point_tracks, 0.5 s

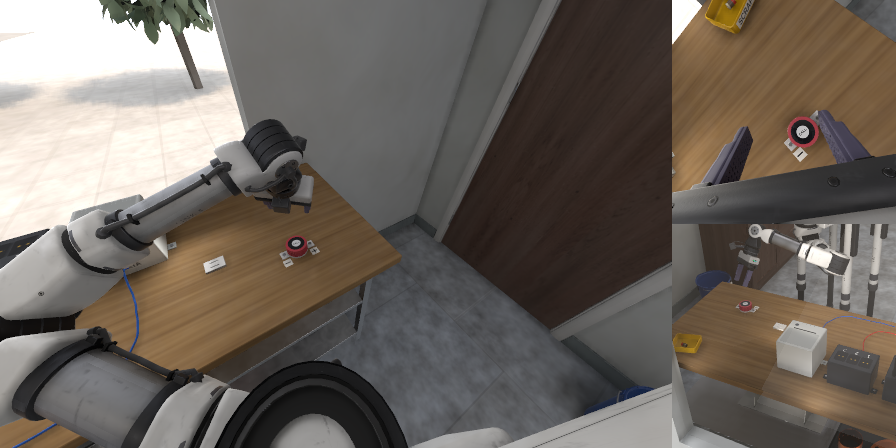R -112 -43 532, -11 27 96, 99 11 8, 75. Base. Camera 497, 0 -71 -70
0: (281.7, 182.4, 0.417)
1: (267.6, 202.4, 0.528)
2: (307.9, 207.1, 0.536)
base: (0.000, 0.000, 0.000)

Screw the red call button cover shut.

done
